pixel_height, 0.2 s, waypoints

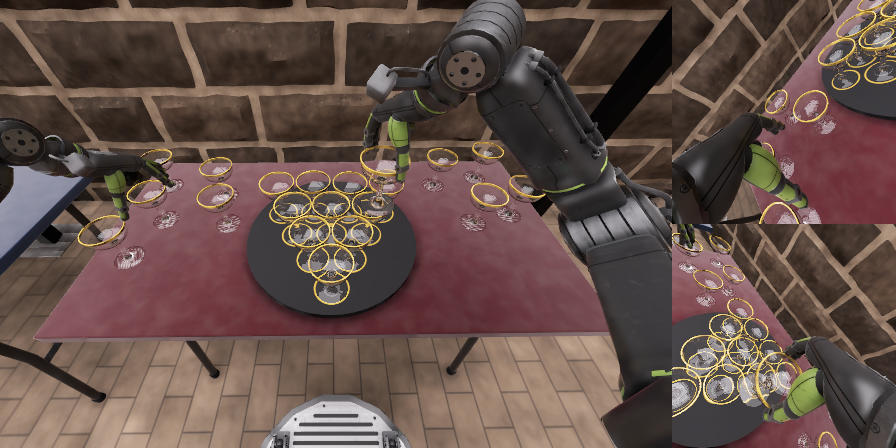R 89 272 399, 0 100 0, -41 0 91, 82, tips 15 -1 125, 24 96 126, 6 95 126, -10 42 56, -22 42 51. L -420 392 430, 0 100 2, -36 2 -93, 96, tips 15 12 123, 24 -105 125, 6 -106 126, -10 -40 66, -21 -39 59. Base. Head 0 48. Camera 545, 0 74 67, 100 0 0

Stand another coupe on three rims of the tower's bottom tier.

R341180260499497500485t500512501i500493501m500497500r500499501l501498501 L102212137501506500500t500500500i500498500m500500500r500500498l500500499 B500500500 E498505
